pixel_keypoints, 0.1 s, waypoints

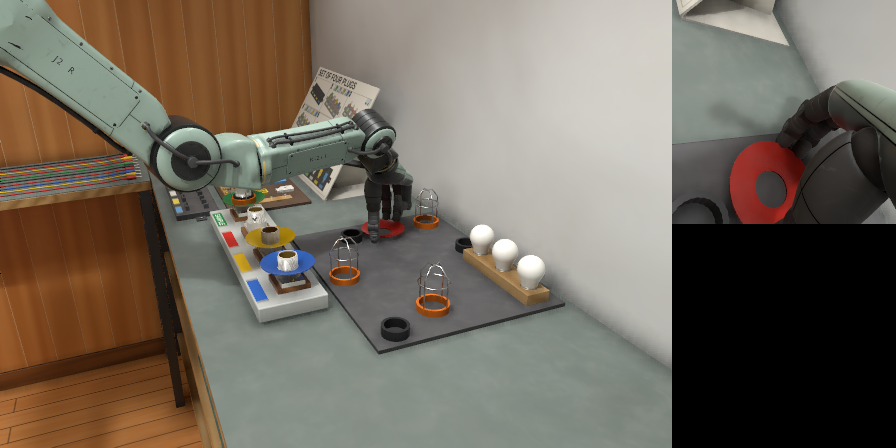R 102 0 1227, 4 91 40, 40 -38 83, 86, tips 20 -1 148, 31 104 150, 9 105 149, -13 49 77. Base. Camera 512, -3 -92 -39

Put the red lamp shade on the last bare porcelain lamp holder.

R542395486534488492549465482t500514501i499494500m500495500r500500495 B500500500
